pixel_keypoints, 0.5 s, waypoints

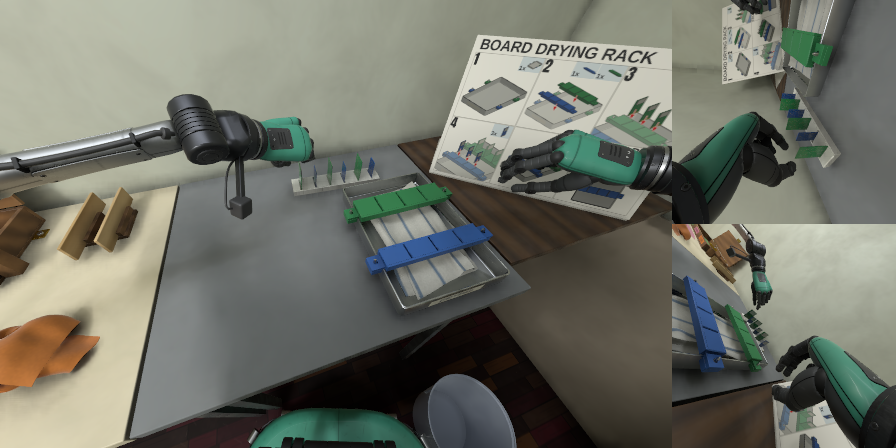R 328 -79 413, -37 15 92, -78 -59 -22, 20, tips 15 29 124, 23 64 125, 6 64 125, -10 40 66, -21 39 59. L -87 -136 483, -11 -7 99, -97 22 -9, 10, tips 15 -29 125, 15 -64 125, 6 -44 75, -10 -40 66, -22 -39 60. Base. Head 1 32. Camera 370, -1 -65 -76

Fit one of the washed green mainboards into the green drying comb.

R772392499683446501668422498t500500500i500500500m500500500r500500499l500500499 L457396571456416554466412553t500500499i500499500m500500500r500500500l501500500 B500500500
